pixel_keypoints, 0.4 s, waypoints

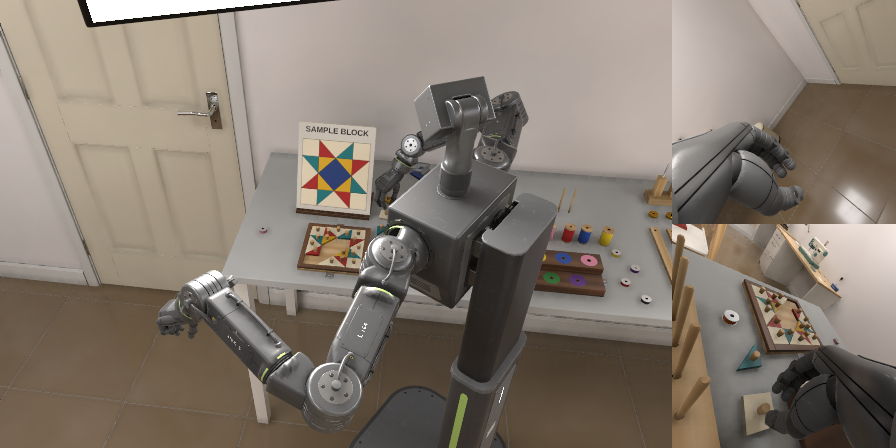R 164 -65 1844, 1 76 65, -85 34 -39, 17, tips 12 25 105, 20 54 106, 6 54 105, -9 34 55, -18 33 50. L -315 224 1210, 0 76 65, 89 29 -35, 17, tips 13 -25 104, 20 -54 105, 5 -54 105, -8 -33 56, -18 -33 50. Base. Camera 1200, -1 -76 -65

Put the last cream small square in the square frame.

R551434511554476510544482510t500500500i499501500m500500500r500500500l500500500 L338600500t500501500i500499500m500500500r500500500l500500500 B500500500
